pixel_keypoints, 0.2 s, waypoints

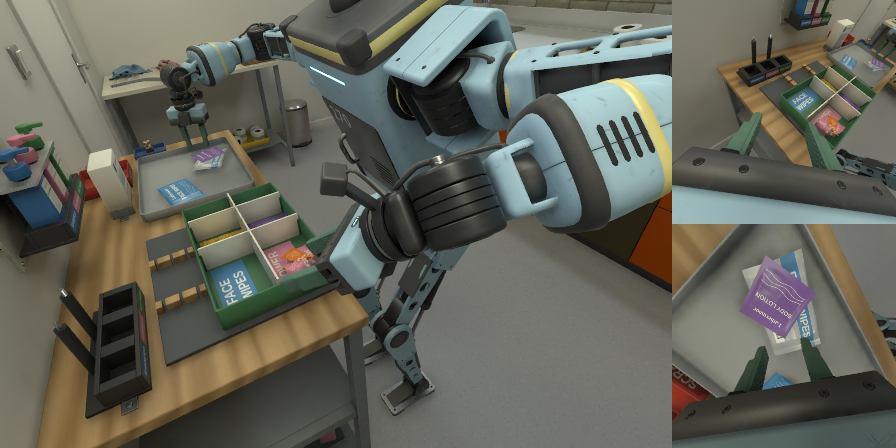R -455 -266 1191, 8 79 60, 100 -9 -2, 46. L -39 50 458, -70 32 63, 37 -59 71, 60. Base. Camera 1352, -9 -80 -59

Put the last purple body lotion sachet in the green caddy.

R352333509354387508373384508 L542514500 B500500500
